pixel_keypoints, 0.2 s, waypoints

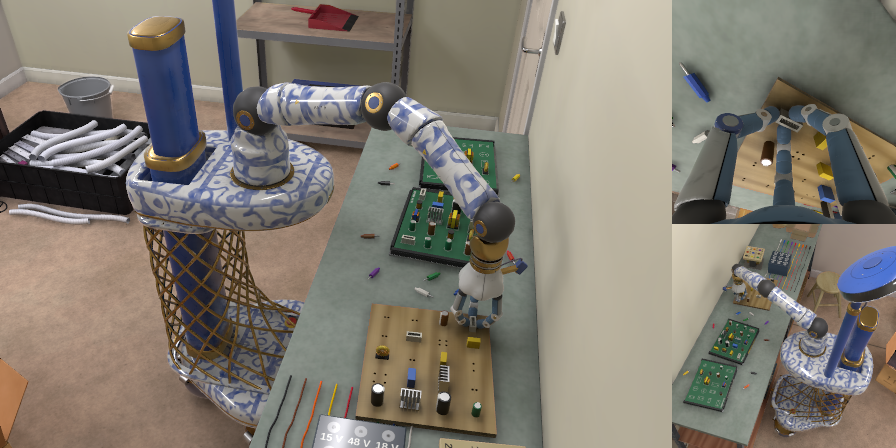R 284 195 1246, -1 79 61, -15 60 -78, 14, tips 0 -15 146, 13 8 147, -13 8 147. Base. Camera 940, 0 -79 -61

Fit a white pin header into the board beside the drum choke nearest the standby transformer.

R644575500635634496635644505t500499500i499499499m501499499 B500500500
